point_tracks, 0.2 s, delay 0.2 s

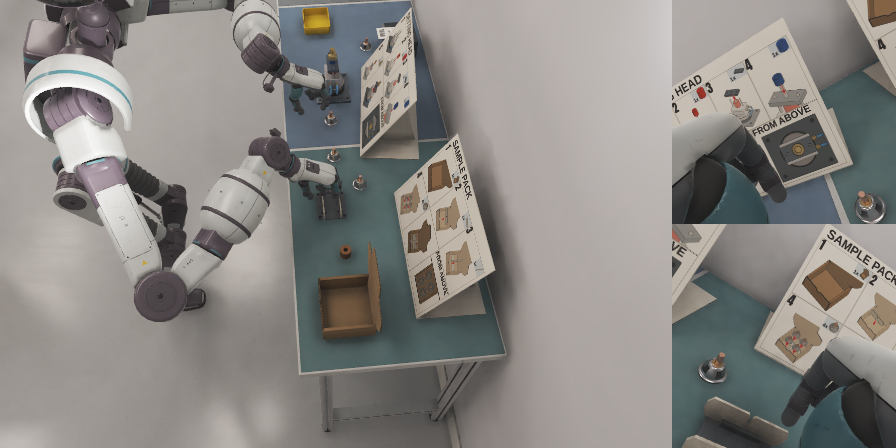R -37 -86 1588, 8 53 84, 100 -2 -8, 31, tips 21 21 153, 22 91 155, 8 55 93. L -72 -360 1688, 8 53 84, -97 22 -4, 31, tips 21 -21 153, 22 -90 155, 8 -54 93. Base. Camera 1393, 0 -54 -84
0: (317.7, 168.0, 1.486)
1: (313.4, 193.7, 1.590)
2: (330.9, 193.2, 1.586)
3: (0.021, 0.021, 0.153)
4: (0.022, 0.091, 0.155)
5: (0.008, 0.055, 0.093)
10: (306.7, 77.0, 1.586)
11: (303.6, 108.1, 1.687)
12: (319.6, 104.7, 1.689)
13: (0.021, -0.021, 0.153)
14: (0.022, -0.090, 0.155)
15: (0.008, -0.054, 0.093)
base: (0.000, 0.000, 0.000)

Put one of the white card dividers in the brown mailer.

0: (317.7, 168.2, 1.486)
1: (316.8, 193.7, 1.589)
2: (327.5, 193.5, 1.586)
3: (0.021, 0.037, 0.154)
4: (0.023, 0.080, 0.155)
10: (306.8, 77.4, 1.587)
11: (306.8, 107.8, 1.688)
12: (316.6, 105.7, 1.689)
13: (0.021, -0.037, 0.154)
14: (0.023, -0.079, 0.155)
15: (0.008, -0.055, 0.093)
